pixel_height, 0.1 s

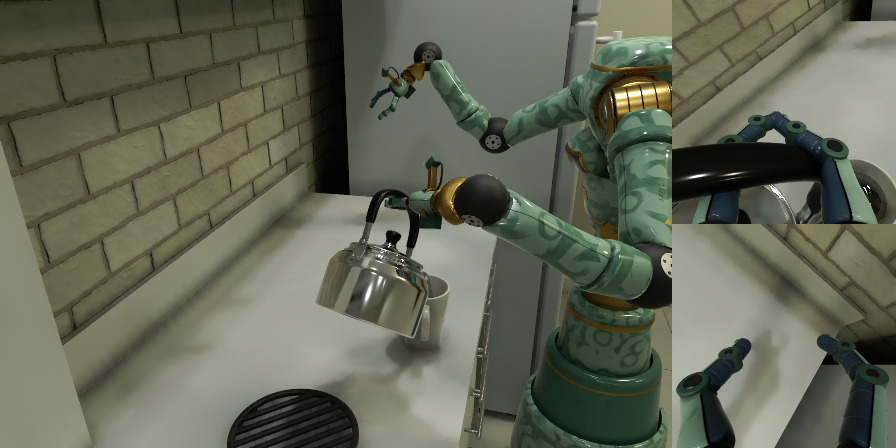R 88 266 1320, -71 71 3, -31 -34 89, 44, tips 0 -28 96, 0 27 96. L 75 303 770, -57 31 76, 81 39 44, 0, tips 0 -2 93, 0 -5 97. Camera 565, -2 39 92, 100 5 0

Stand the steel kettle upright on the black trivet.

R376109299500500500501t500500500i500500500 L390205265503500495500t500478480i500535463
